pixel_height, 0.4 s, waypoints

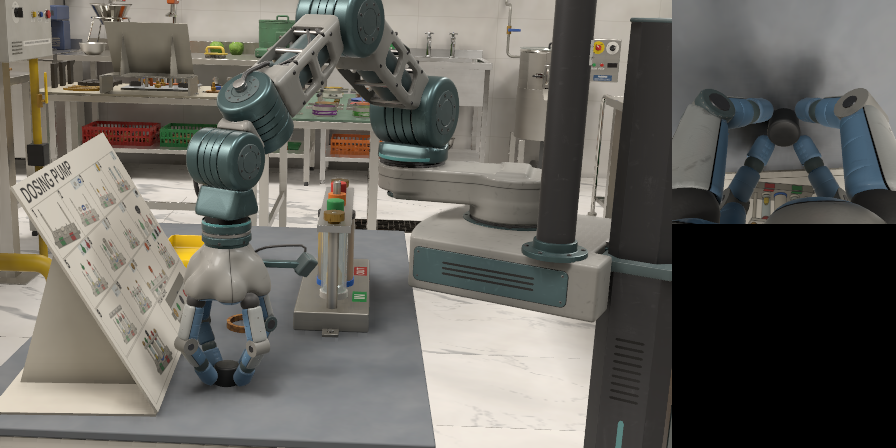R -124 440 1045, 1 100 0, -73 1 -68, 36, tips 0 -27 158, 28 0 157, 0 27 157, -27 0 157. Base. Camera 463, 1 24 97, 100 -3 0

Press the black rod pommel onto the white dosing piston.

R227365022499500501478t500507500i493500500m500494500r507500500 B500500500
